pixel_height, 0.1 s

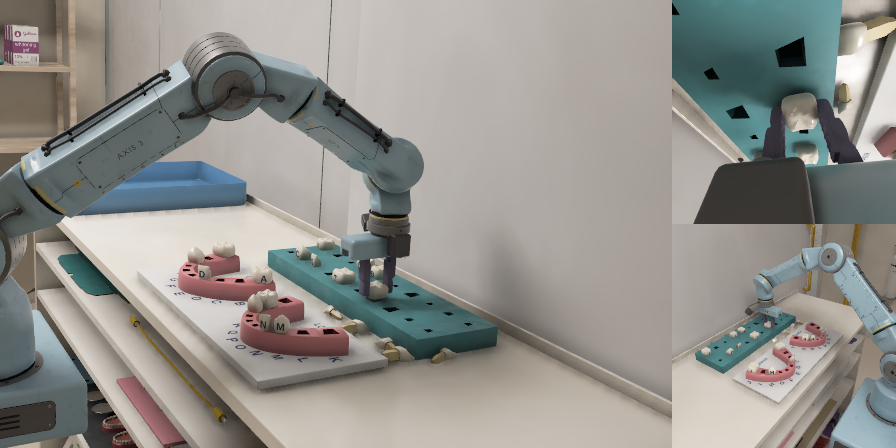R 103 417 1327, 1 100 0, -87 0 -50, 33. Base. Camera 471, 1 23 97, 100 -6 0

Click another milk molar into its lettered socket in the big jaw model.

R384272076500500500467
